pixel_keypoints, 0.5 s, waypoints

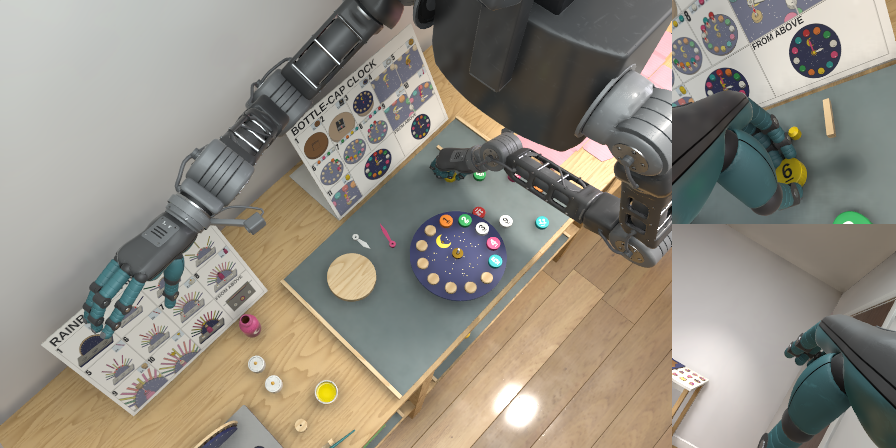R -267 122 837, -35 86 39, -49 18 -85, 96, tips 15 -12 123, 21 106 124, 4 106 125, -13 107 122. L 295 -129 1585, 8 41 91, 92 33 -23, 24, tips 15 -26 124, 24 -65 125, 6 -65 125, -10 -40 63. Base. Camera 1439, -8 -41 -91

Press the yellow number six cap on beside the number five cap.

R325521500t500500500i500500500r500500500 L627398449627438453616431452t503474491i498513496m499514494r500499494
